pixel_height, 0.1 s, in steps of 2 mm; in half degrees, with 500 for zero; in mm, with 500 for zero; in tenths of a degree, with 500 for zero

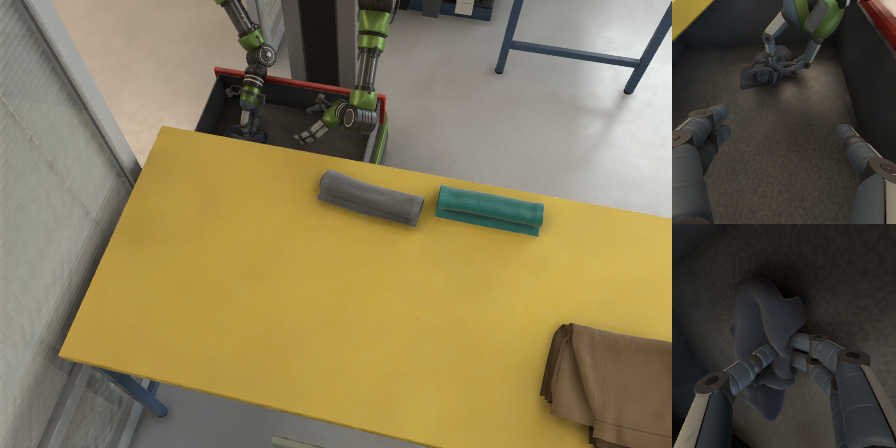R -333 1656 1230, -15 86 -48, 26 51 82, 13, tips 0 -17 146, 12 15 147, -12 12 147. L -146 1595 1207, -81 57 11, 22 14 96, 109, tips 0 64 146, 12 -63 146, -12 -63 146. Base. Camera 2328, -3 88 47, 100 3 0

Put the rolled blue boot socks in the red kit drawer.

R247131335494500502487t500506500i500495500m500493499 L305123366500500500501t500500500i500500501m500500501
